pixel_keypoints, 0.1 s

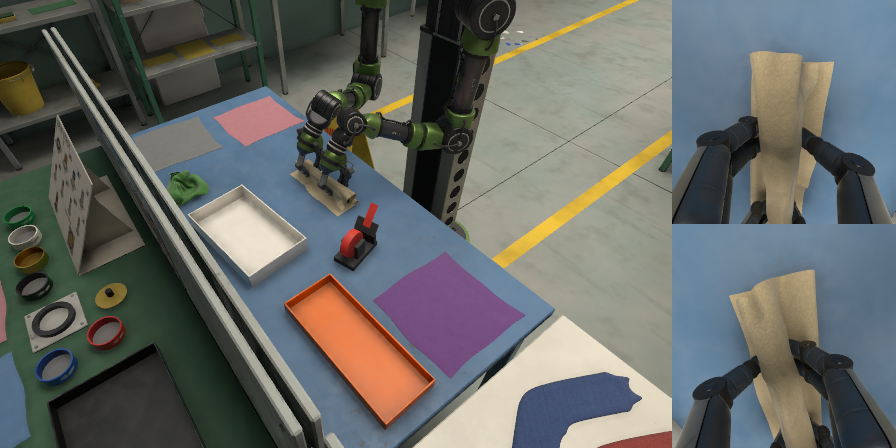R -80 -183 1443, 4 69 72, 83 -42 37, 13, tips 0 -22 146, 12 8 148, -12 10 146. L -4 -114 1371, 3 70 72, -80 45 -40, 19, tips 0 19 144, 12 -18 146, -12 -17 146. Base. Camera 944, -3 -69 -72

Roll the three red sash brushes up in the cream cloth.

R475369496475415498480412494t500511496i500490496m500494498 L498396496497443498502439494t500494498i500505498m500504499 B500500500
